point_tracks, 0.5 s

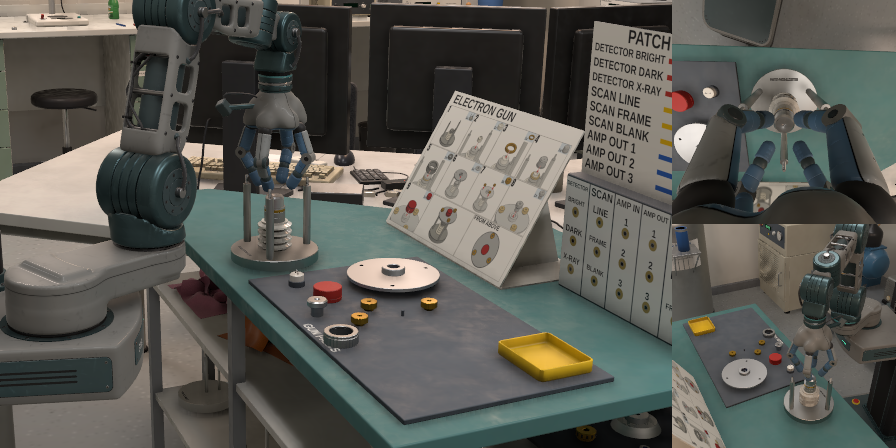R -109 -82 1900, -2 96 29, 33 -27 91, 43, tips 0 -31 158, 31 0 158, 0 31 158, -31 0 157. Base. Camera 625, 2 -96 -29
0: (274.2, 111.1, 1.865)
1: (267.3, 181.3, 1.871)
2: (280.6, 173.3, 1.928)
3: (0.000, -0.031, 0.158)
4: (0.031, 0.000, 0.158)
5: (0.000, 0.031, 0.158)
6: (-0.031, 0.000, 0.157)
base: (0.000, 0.000, 0.000)

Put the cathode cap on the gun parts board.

0: (274.1, 129.2, 1.874)
1: (267.2, 199.1, 1.880)
2: (280.5, 190.5, 1.937)
